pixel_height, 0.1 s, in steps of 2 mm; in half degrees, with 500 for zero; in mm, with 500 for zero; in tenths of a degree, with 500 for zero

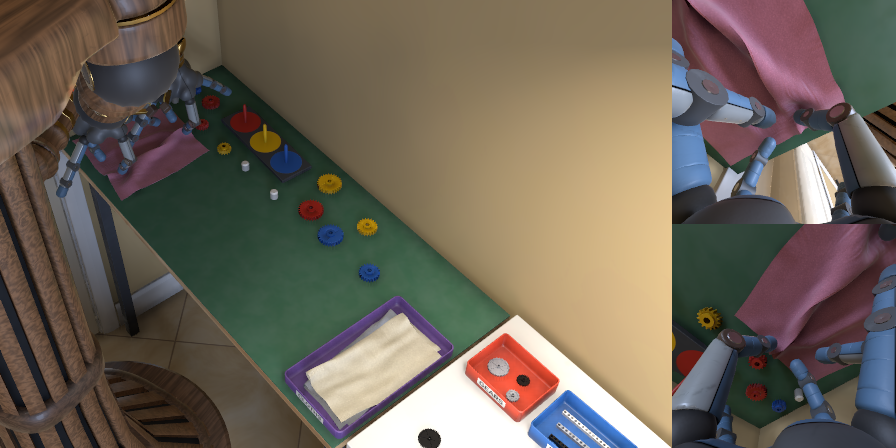R -333 1479 1606, 0 100 0, -68 0 73, 34, tips 0 -27 178, 144 0 159, 0 27 177, -145 0 159. L -476 1491 1483, 0 100 -1, 80 0 -60, 45, tips 0 32 179, 147 0 156, 0 -32 178, -146 0 157. Base. Camera 2297, 2 75 66, 100 -3 0

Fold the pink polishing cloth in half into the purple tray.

R178122409500501500477t500511495i492500506m500485493r508500506 L110160403500500500501t500500500i499500501m500499500r500500500 B500500500
